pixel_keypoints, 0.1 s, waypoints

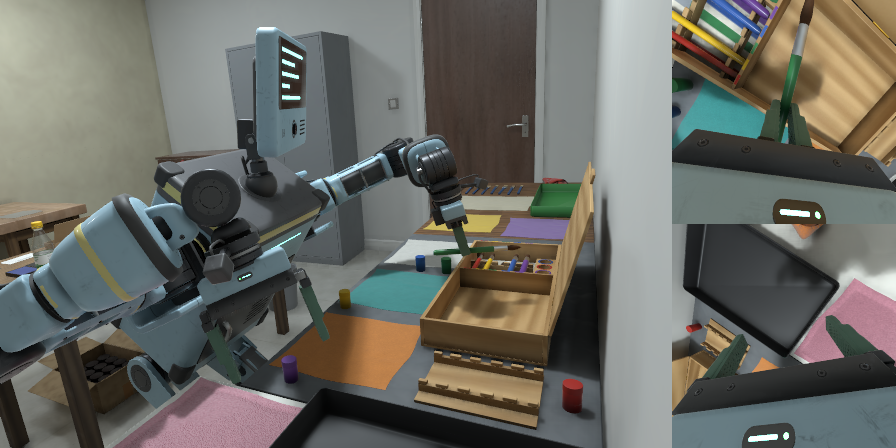R -73 161 584, 38 92 9, -90 39 -17, 110. L 301 58 1080, 35 91 21, -11 26 -96, 13. Base. Camera 495, -9 -96 -25

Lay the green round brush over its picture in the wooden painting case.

R404559500488654501394721500 L618462517634533526630527520 B500500500
